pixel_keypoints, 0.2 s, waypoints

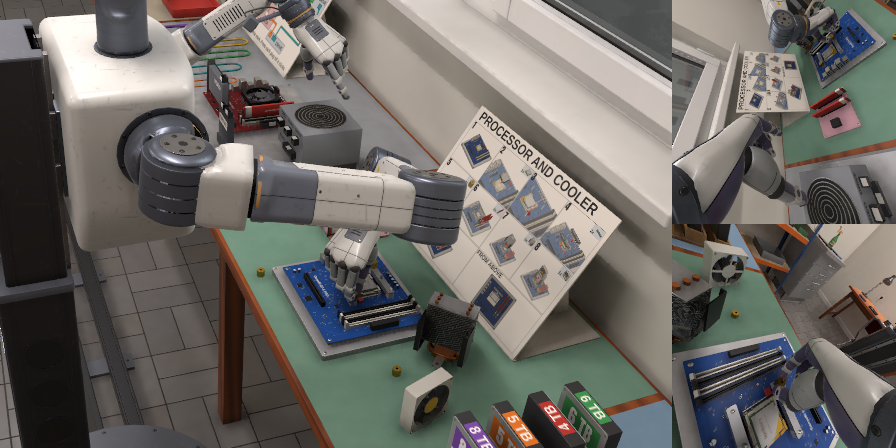R 31 121 1537, -8 83 56, -50 45 -74, 2, tips 15 34 124, 16 59 125, 6 44 68, -9 40 59, -21 40 54. L -18 -287 1785, 17 66 73, -68 -46 57, 65, tips 15 7 124, 15 -101 125, 6 -44 74, -10 -40 66, -21 -39 60. Camera 1008, 8 -82 -56

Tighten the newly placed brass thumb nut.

R523518500520598498514603501t502522492i503479491m500500495r500501498l500501498 L480219500478280499503301501t500500500m500500499r500500500l500500500
